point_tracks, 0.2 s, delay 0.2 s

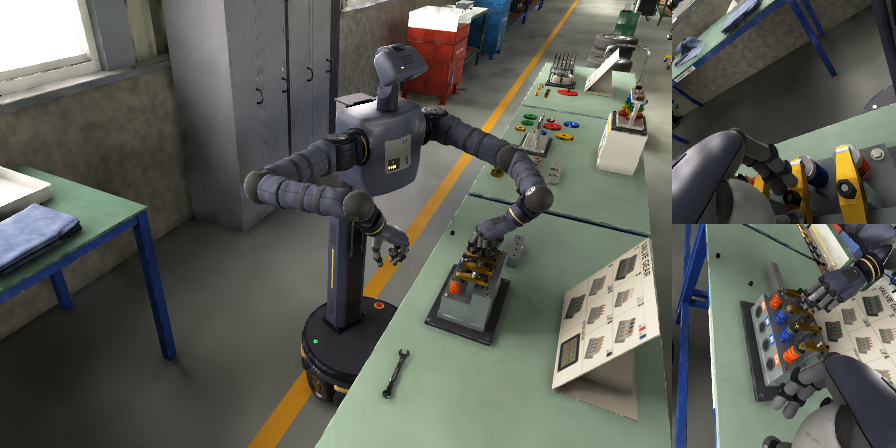R 134 96 1252, -3 85 53, 90 -20 37, 24, tips 15 27 124, 23 66 126, 7 66 126, -10 40 66, -21 39 59. L 436 82 1406, -3 85 53, 99 9 -8, 19, tips 15 -30 124, 24 -64 125, 6 -65 125, -10 -40 65, -22 -40 58. Base. Camera 1823, 3 -85 -53
0: (390.4, 220.6, 1.188)
1: (379.0, 261.6, 1.244)
2: (393.4, 257.8, 1.260)
3: (0.015, 0.027, 0.124)
4: (0.023, 0.066, 0.126)
5: (0.007, 0.066, 0.126)
6: (-0.010, 0.040, 0.066)
7: (-0.021, 0.039, 0.059)
10: (491.7, 215.7, 1.343)
11: (490.3, 251.3, 1.404)
12: (476.6, 250.1, 1.407)
13: (0.015, -0.030, 0.124)
14: (0.024, -0.064, 0.125)
15: (0.006, -0.065, 0.125)
16: (-0.010, -0.040, 0.065)
17: (-0.022, -0.040, 0.058)
base: (0.000, 0.000, 0.000)

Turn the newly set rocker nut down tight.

0: (390.4, 220.5, 1.189)
1: (379.1, 261.5, 1.244)
2: (393.4, 257.6, 1.260)
3: (0.015, 0.028, 0.124)
5: (0.007, 0.066, 0.125)
10: (490.9, 215.6, 1.344)
11: (488.1, 248.8, 1.416)
12: (478.2, 252.4, 1.399)
14: (0.024, -0.064, 0.126)
15: (0.006, -0.064, 0.125)
17: (-0.021, -0.039, 0.059)
